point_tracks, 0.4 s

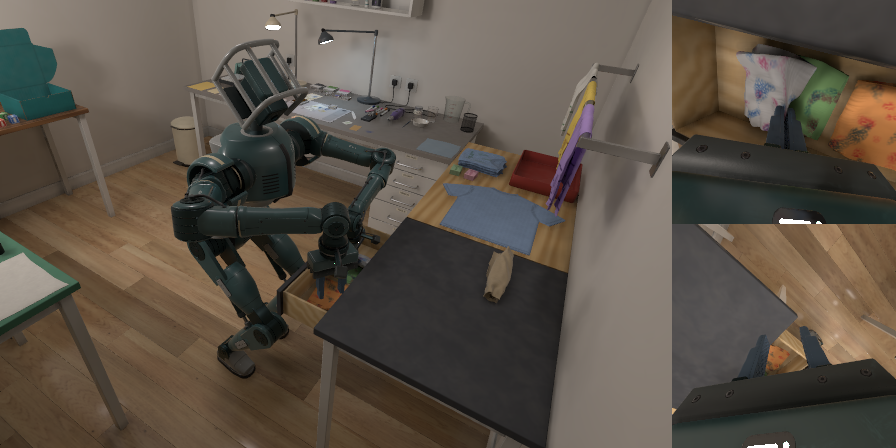R -13 162 956, -5 82 57, -91 19 -36, 44. L 66 122 1402, 11 63 76, -50 70 -51, 3. Base. Camera 1592, 6 -82 -57
0: (332.2, 251.0, 0.888)
1: (341.6, 286.0, 0.967)
2: (317.9, 292.6, 0.944)
10: (350.7, 236.6, 1.310)
11: (351.9, 259.3, 1.396)
12: (354.9, 254.5, 1.408)
base: (0.000, 0.000, 0.000)

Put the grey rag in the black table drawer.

10: (347.8, 243.9, 1.308)
11: (349.2, 265.9, 1.394)
12: (352.0, 261.5, 1.405)
